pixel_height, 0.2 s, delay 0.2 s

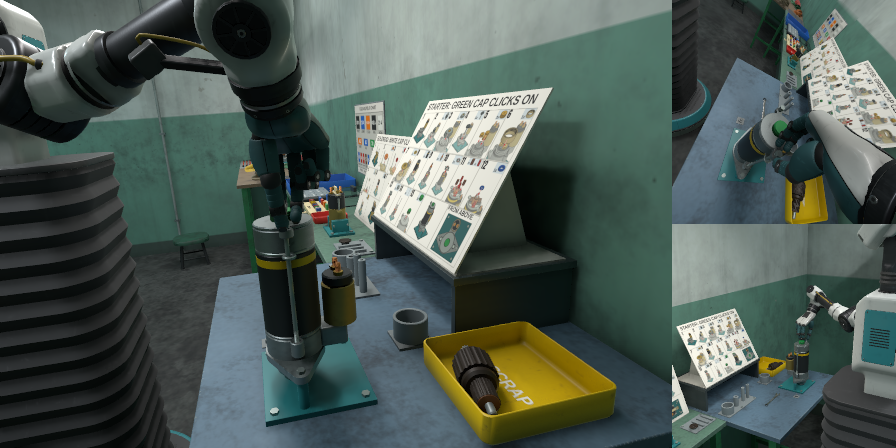R -67 109 468, 0 100 1, 12 -1 99, 16, tips 15 31 124, 24 62 125, 6 62 125, -10 40 66, -21 39 60. Base. Camera 361, -2 25 97, 100 7 0

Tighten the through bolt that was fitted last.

R283216251499496500501t500500501r500500500l500500500 B500500500
